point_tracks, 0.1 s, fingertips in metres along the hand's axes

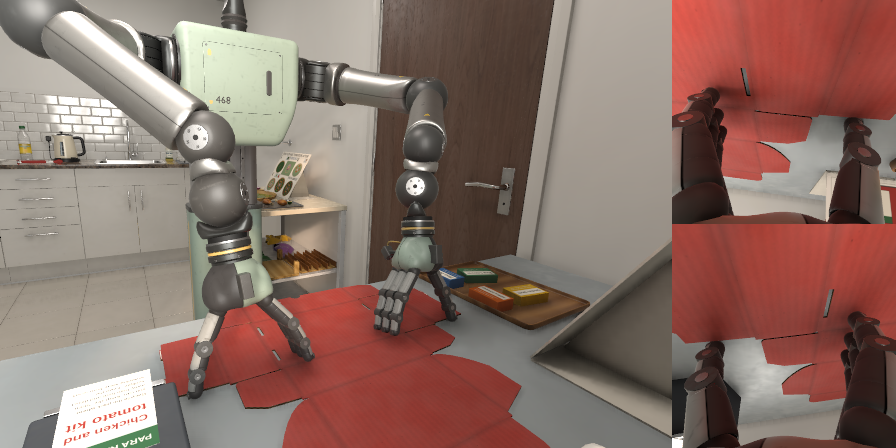R -115 194 497, 18 98 4, 86 -18 48, 126, tips 0 -77 144, 23 74 147, 0 74 147, -23 74 147. L 151 169 647, 1 100 -5, 88 1 47, 126, tips 0 77 145, 23 -74 147, 0 -74 147, -23 -74 147. Base. Camera 1146, 3 -97 -22
0: (234.7, 278.4, 0.493)
1: (196.2, 384.0, 0.462)
2: (299.4, 345.3, 0.532)
3 thumb: (0.000, -0.077, 0.144)
4 index: (0.023, 0.074, 0.147)
5 middle: (0.000, 0.074, 0.147)
6 ring: (-0.023, 0.074, 0.147)
10: (417.4, 250.1, 0.652)
11: (448.7, 312.6, 0.682)
12: (386.0, 322.0, 0.612)
13 thumb: (0.000, 0.077, 0.145)
14 index: (0.023, -0.074, 0.147)
15 middle: (0.000, -0.074, 0.147)
16 ring: (-0.023, -0.074, 0.147)
base: (0.000, 0.000, 0.000)

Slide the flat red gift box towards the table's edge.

0: (229.1, 272.3, 0.519)
1: (193.3, 371.8, 0.490)
2: (291.4, 335.4, 0.561)
3 thumb: (0.000, -0.075, 0.145)
10: (405.6, 246.5, 0.683)
11: (435.0, 306.9, 0.712)
12: (374.3, 314.4, 0.642)
13 thumb: (0.000, 0.075, 0.145)
